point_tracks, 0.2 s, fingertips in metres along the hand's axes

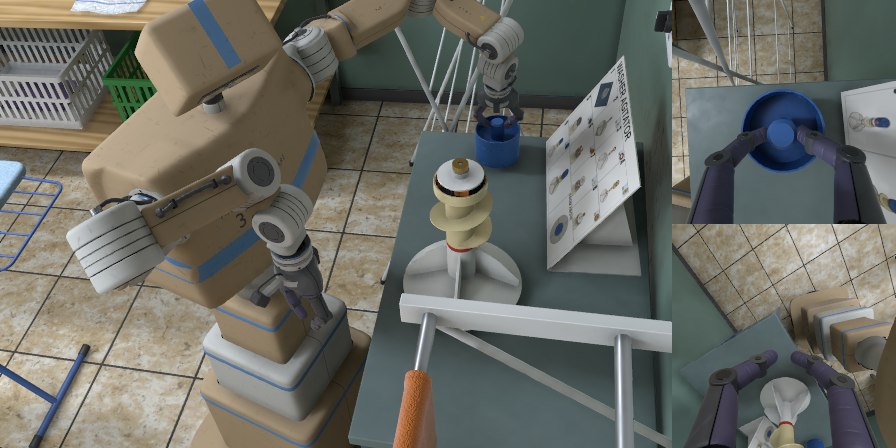R -44 149 1225, 13 68 72, -69 -46 55, 14, tips 0 -15 146, 0 15 147. L 393 -243 1853, 19 42 88, 96 9 -25, 26, tips 0 20 145, 0 -23 146. Base. Camera 1325, -13 -68 -72
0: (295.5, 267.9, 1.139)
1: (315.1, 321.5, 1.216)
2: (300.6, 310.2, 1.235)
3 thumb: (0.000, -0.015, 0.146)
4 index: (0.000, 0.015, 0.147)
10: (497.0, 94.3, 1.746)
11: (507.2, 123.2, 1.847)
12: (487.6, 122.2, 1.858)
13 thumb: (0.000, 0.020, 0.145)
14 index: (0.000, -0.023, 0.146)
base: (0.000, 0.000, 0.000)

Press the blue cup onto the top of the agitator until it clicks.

0: (295.1, 267.9, 1.139)
1: (314.8, 321.3, 1.216)
2: (300.3, 310.1, 1.235)
3 thumb: (0.000, -0.016, 0.146)
4 index: (0.000, 0.015, 0.146)
10: (498.4, 86.7, 1.712)
11: (506.8, 117.0, 1.812)
12: (493.5, 115.5, 1.822)
13 thumb: (0.000, -0.015, 0.126)
14 index: (0.000, 0.025, 0.115)
